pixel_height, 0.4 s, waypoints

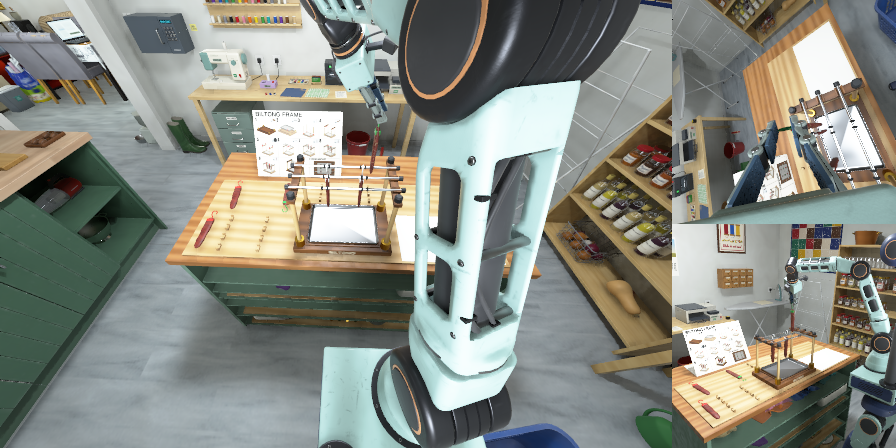R 116 254 600, 49 81 33, -8 42 -91, 23. Base. Camera 718, 0 76 65, 100 0 0

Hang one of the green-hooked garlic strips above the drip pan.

R373158328500502497492 B500500500
